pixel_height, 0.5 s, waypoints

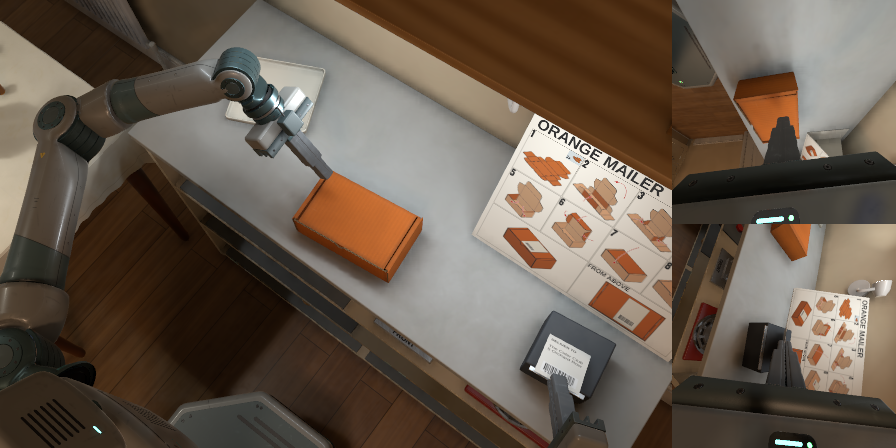R 255 1115 178, 10 58 81, 32 -79 52, 0. L -127 1133 588, 48 82 -31, 54 0 84, 0. Base. Camera 1263, -8 92 39, 100 9 0

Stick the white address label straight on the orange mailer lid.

R464299173500501500499 L323170130 B500500500
